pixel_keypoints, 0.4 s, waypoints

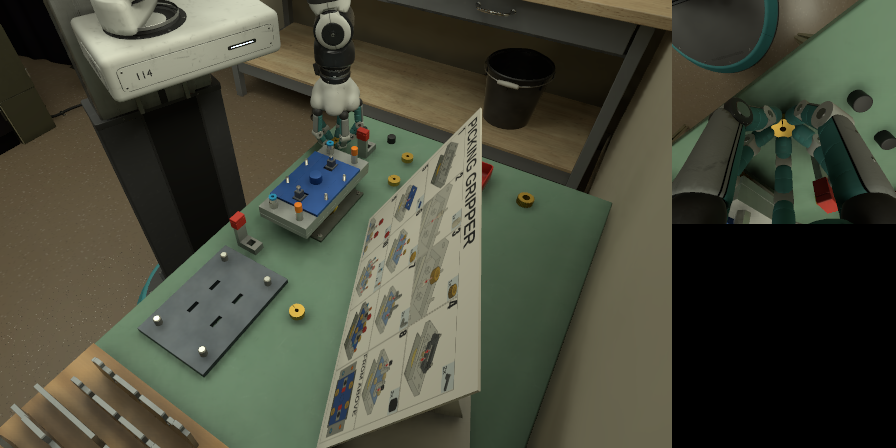R 1 -186 1011, 2 68 74, 84 39 -38, 19, tips 0 -17 146, 15 -5 146, 10 14 146, -11 14 146, -17 -6 147. Base. Camera 636, -2 -68 -73

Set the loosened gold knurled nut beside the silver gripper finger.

R498304507494373505506379507t500499500i501500500m500501500r499500500l500499500 B500500500
